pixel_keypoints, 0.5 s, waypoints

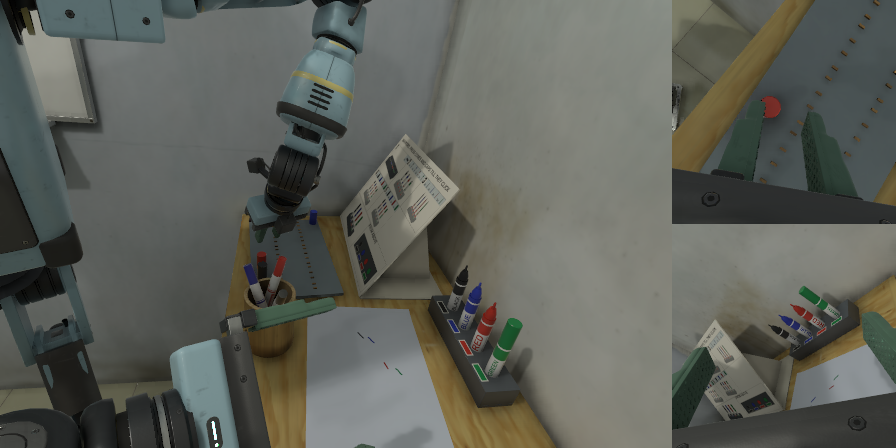R 1 130 299, 83 -9 55, 27 93 -26, 110. L -143 21 749, -35 52 78, 82 -24 52, 29. Base. Camera 503, 11 -87 -49

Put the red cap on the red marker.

R350818499 L441496552435535542415545540 B500500500
